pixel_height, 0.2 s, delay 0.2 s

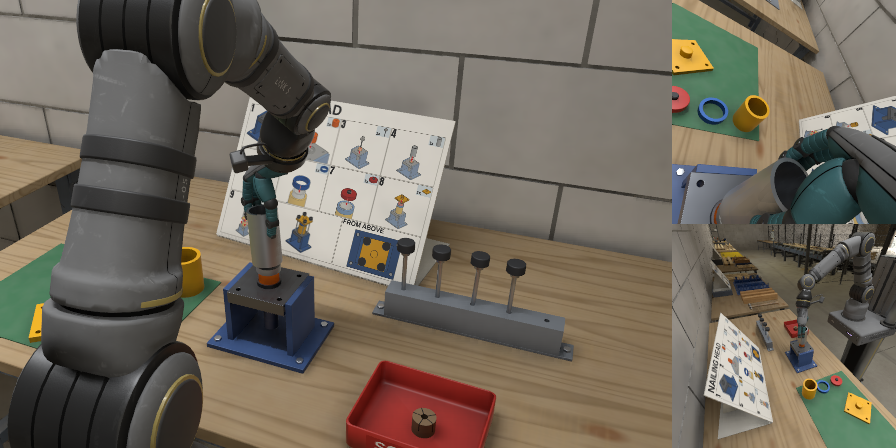R -100 414 773, 4 99 -12, -49 12 86, 37, tips 13 13 105, 21 63 105, 6 62 105. Base. Camera 605, 0 47 88, 100 0 0

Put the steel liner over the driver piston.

R265228188503499502485t501523495i498489498m500489497 B500500500
